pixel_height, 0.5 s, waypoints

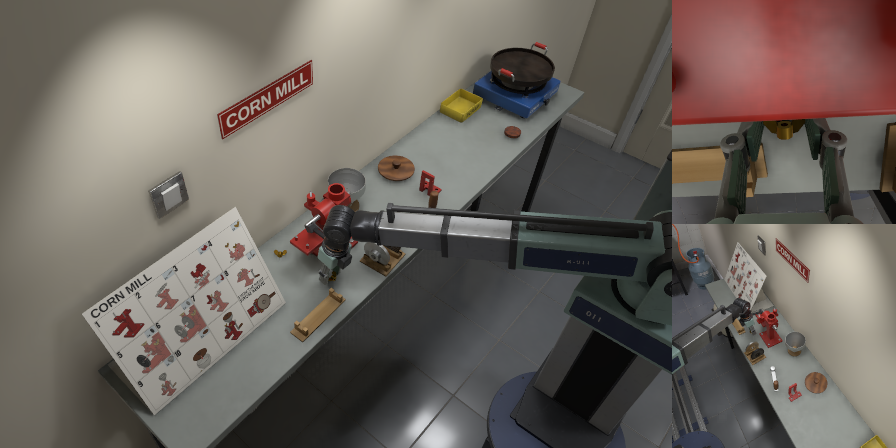R -20 1249 968, -12 99 11, 69 0 73, 37. Base. Camera 1275, 0 74 68, 100 0 0

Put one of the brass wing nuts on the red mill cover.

R334266060497534499498 B500500500
